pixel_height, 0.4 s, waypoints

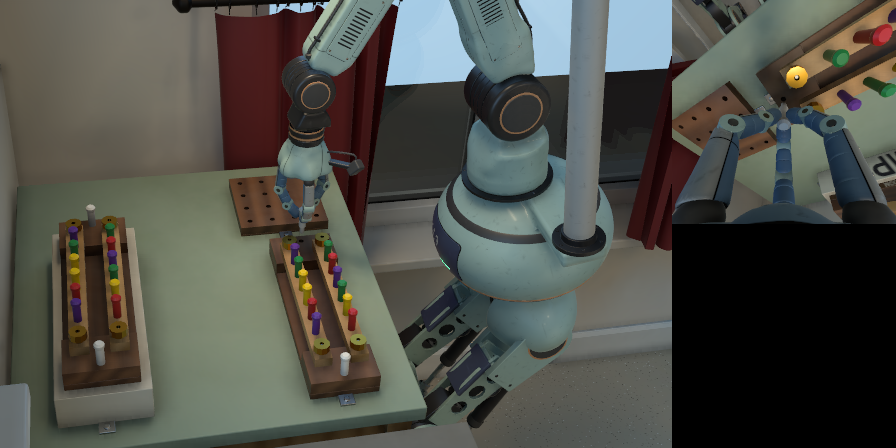R -1 1056 1485, 0 100 0, -74 0 -67, 7, tips 0 -12 146, 10 5 146, -9 5 146. Base. Camera 1155, 3 59 81, 100 -5 0

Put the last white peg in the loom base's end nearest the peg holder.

R302216087500500500493t500511494i485492491m515492490 B500500500
